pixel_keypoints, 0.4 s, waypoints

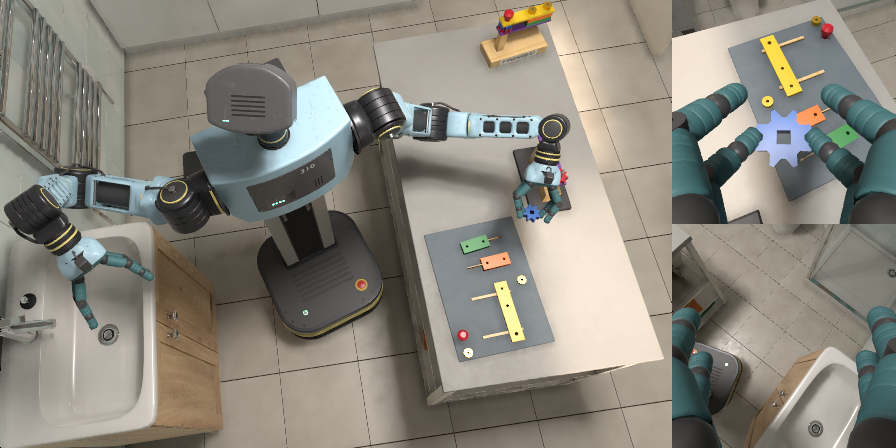R -419 138 1078, 49 74 46, -70 65 -30, 112, tips 19 -66 131, 19 66 131, -19 66 131, -19 -66 131. L 502 -26 1429, -12 94 33, -97 -18 14, 50, tips 18 33 131, 19 -33 131, -19 -24 130, -19 23 130. Base. Camera 2379, -7 -36 -93

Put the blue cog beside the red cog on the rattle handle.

R239539500 L728348528713420523742415528t500501500i500500500m500512496r500488496 B500500500
